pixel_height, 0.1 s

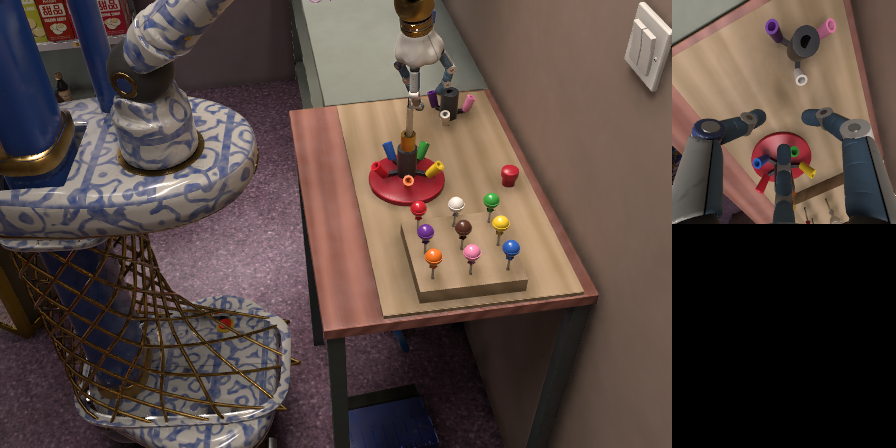R 142 790 1206, 13 99 10, 66 -2 -75, 48, tips 0 -32 146, 27 16 146, -28 16 146. Base. Camera 916, -3 69 73, 100 4 0

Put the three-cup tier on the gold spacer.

R431086123497483500501t500499500i500500500m500500500 B500500500
